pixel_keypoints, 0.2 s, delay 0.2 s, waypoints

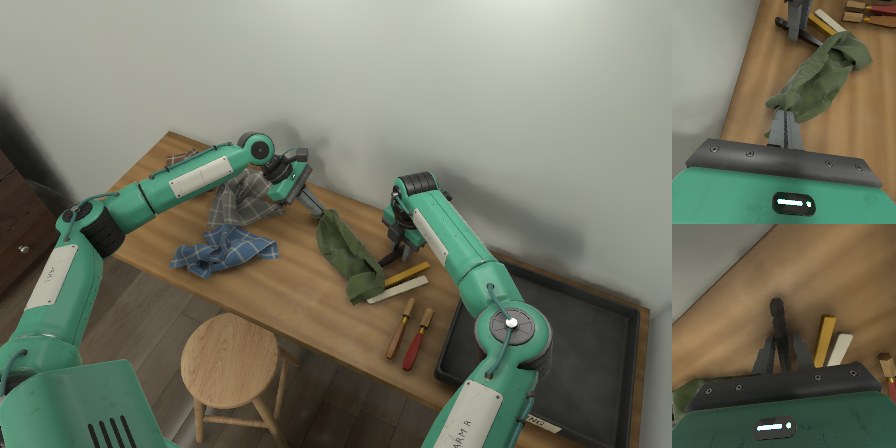R 154 63 1088, -3 62 78, 64 62 -46, 28. L -45 -38 1113, 64 62 46, -42 78 -47, 2. Base. Camera 927, 0 -60 -80

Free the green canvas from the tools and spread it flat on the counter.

R559504487548539490562559490 L447426500479478501481472498 B500499500
